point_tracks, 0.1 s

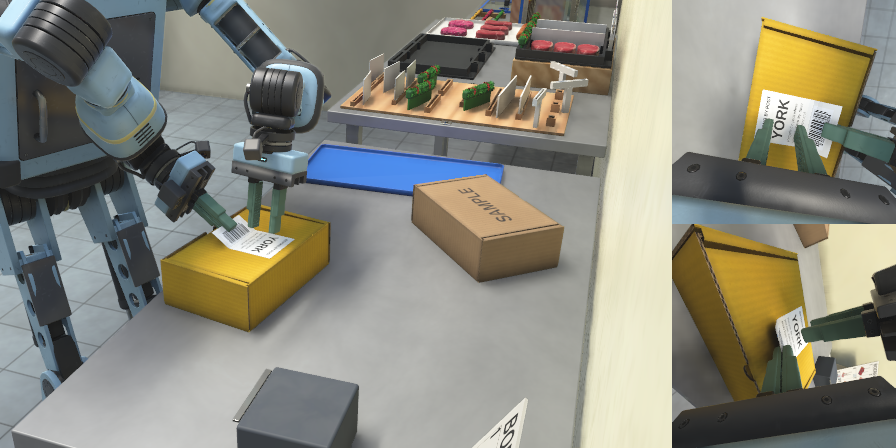R -178 3 1271, 74 66 -12, 49 -65 -59, 0. L -114 -3 1242, -12 95 28, -88 -23 42, 29. Base. Camera 659, 2 -90 -44
0: (173.2, 176.3, 1.285)
1: (223.3, 228.5, 1.277)
2: (228.3, 220.6, 1.265)
10: (270.2, 147.7, 1.209)
11: (250.6, 217.9, 1.253)
12: (276.3, 225.0, 1.232)
base: (0.000, 0.000, 0.000)

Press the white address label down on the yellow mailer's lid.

0: (173.2, 176.3, 1.285)
1: (223.2, 228.7, 1.277)
2: (228.2, 220.7, 1.265)
10: (265.8, 163.8, 1.210)
11: (246.3, 233.5, 1.254)
12: (272.0, 240.7, 1.233)
